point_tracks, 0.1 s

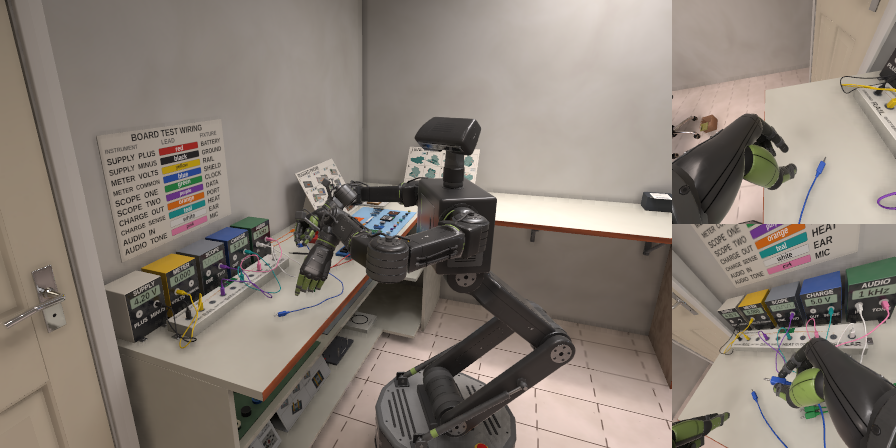R -110 60 1365, -21 80 -56, -89 8 45, 0, tips 15 37 124, 16 59 126, 7 45 63, -10 43 56, -22 42 51. L -104 184 1209, -38 80 47, 20 -43 88, 10, tips 15 -29 125, 15 -64 125, 7 -43 74, -10 -40 66, -21 -39 60. Base. Camera 665, -2 -95 -32
0: (310.2, 212.2, 1.432)
1: (303.7, 241.3, 1.360)
2: (298.4, 241.7, 1.369)
3: (0.015, 0.037, 0.124)
4: (0.016, 0.059, 0.126)
5: (0.007, 0.045, 0.063)
6: (-0.010, 0.043, 0.056)
7: (-0.022, 0.042, 0.051)
10: (313.4, 255.3, 1.153)
11: (300.0, 284.3, 1.223)
12: (297.1, 290.2, 1.196)
13: (0.015, -0.029, 0.125)
14: (0.015, -0.064, 0.125)
15: (0.007, -0.043, 0.074)
16: (-0.010, -0.040, 0.066)
17: (-0.021, -0.039, 0.060)
base: (0.000, 0.000, 0.000)

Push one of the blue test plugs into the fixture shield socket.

0: (310.0, 212.3, 1.432)
1: (303.5, 241.4, 1.360)
2: (298.2, 241.8, 1.369)
3: (0.016, 0.047, 0.121)
4: (0.017, 0.048, 0.122)
7: (-0.021, 0.042, 0.051)
10: (313.3, 255.5, 1.152)
11: (299.9, 284.5, 1.222)
12: (297.0, 290.4, 1.196)
base: (-0.008, -0.031, 0.010)
